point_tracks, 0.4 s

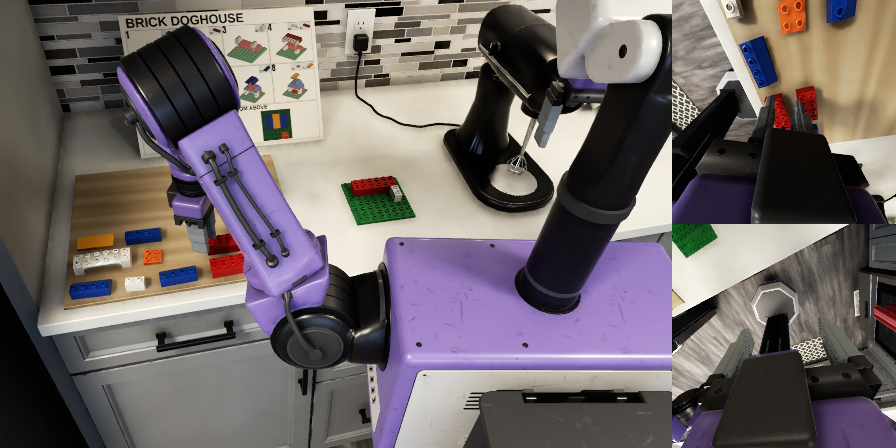R 362 -131 848, -7 72 69, 100 2 7, 94. L -233 26 992, -5 72 69, 16 -67 72, 26. Base. Camera 795, 7 -72 -69
0: (606.4, 63.6, 0.765)
1: (537.9, 135.1, 0.844)
2: (610.7, 137.5, 0.852)
10: (195.0, 185.7, 0.909)
11: (207.2, 228.9, 1.008)
12: (198.5, 247.2, 0.975)
base: (0.000, 0.000, 0.000)

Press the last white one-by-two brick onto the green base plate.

0: (605.2, 63.3, 0.764)
1: (536.8, 134.9, 0.843)
2: (609.7, 137.2, 0.851)
10: (127.1, 209.4, 0.871)
11: (142.3, 251.5, 0.971)
12: (139.1, 271.7, 0.938)
